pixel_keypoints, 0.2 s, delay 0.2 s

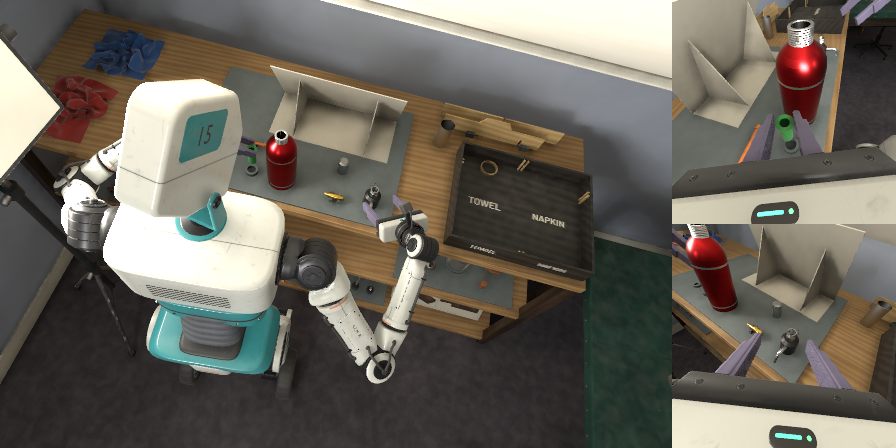R 131 -58 1304, -30 -45 84, 95 -22 22, 82. L -259 -232 1370, 72 17 67, 19 89 -43, 34. Base. Camera 1271, 10 -45 -89

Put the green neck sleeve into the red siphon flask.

R561496500 L385322449421358448422340447 B500500500
